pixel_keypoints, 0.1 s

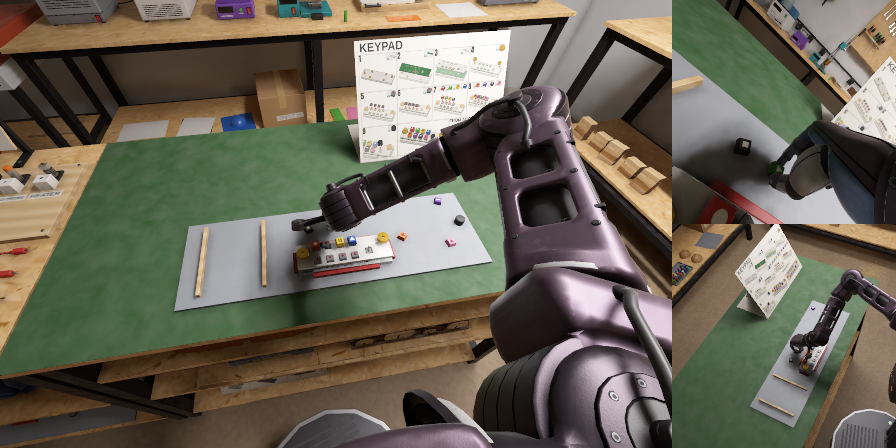R -12 -1 679, 0 58 81, -10 -81 58, 4, tips 12 27 104, 13 51 105, 6 38 53, -8 36 47, -18 35 43. Base. Head -24 52. Camera 559, 0 -62 -78

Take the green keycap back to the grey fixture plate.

R493447506494504508493495502t501511497i502489496m500500501r500500500l500500500 E501500
